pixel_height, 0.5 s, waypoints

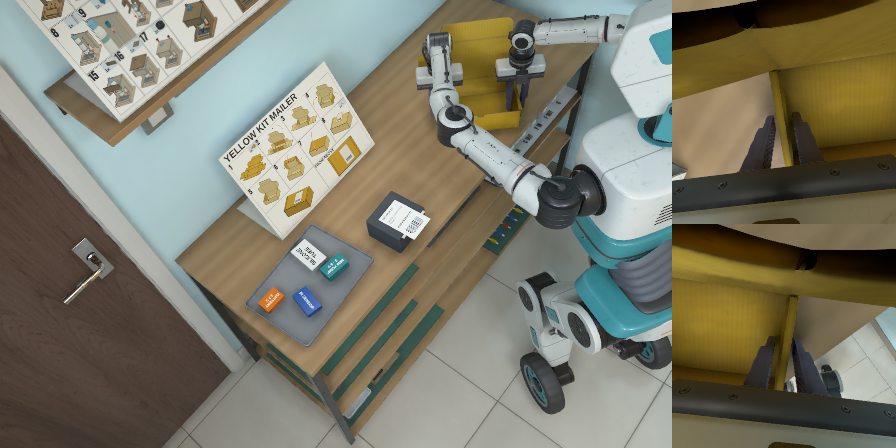R 331 1374 1278, 0 100 0, 100 0 -1, 28. L 105 1369 1277, -1 100 0, 100 1 0, 28. Base. Camera 1400, -13 83 54, 99 15 0

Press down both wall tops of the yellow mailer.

R516086093500500500503 L439095094500500500503 B500500500
